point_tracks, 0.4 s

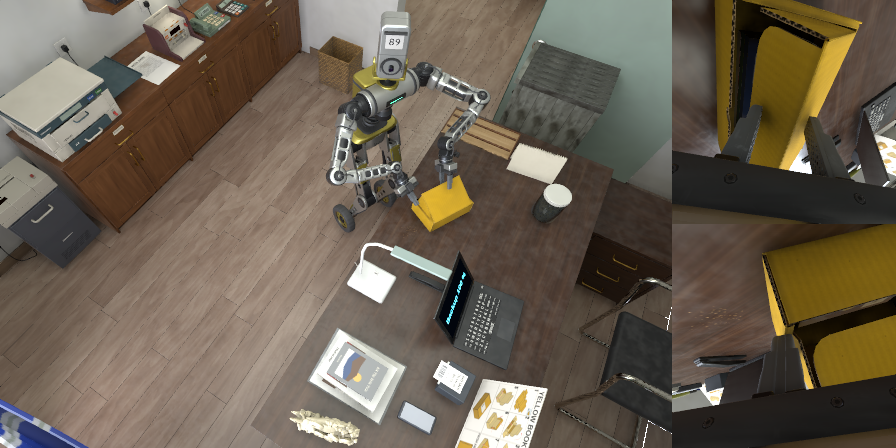R 393 -104 2026, 55 79 26, 77 -60 22, 0. L 537 -190 2022, 12 89 44, 43 35 -83, 45. Base. Camera 2540, 0 -51 -86
0: (402.7, 181.8, 1.995)
1: (413.7, 203.1, 2.024)
2: (416.6, 200.6, 2.028)
10: (444.8, 160.6, 1.970)
11: (449.2, 185.9, 1.996)
12: (440.6, 182.3, 2.049)
base: (0.000, 0.000, 0.000)

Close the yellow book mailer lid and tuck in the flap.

0: (402.7, 182.1, 1.997)
1: (413.6, 203.4, 2.026)
2: (416.5, 200.9, 2.031)
10: (439.5, 162.3, 2.018)
11: (446.6, 186.7, 2.021)
12: (438.8, 185.4, 2.080)
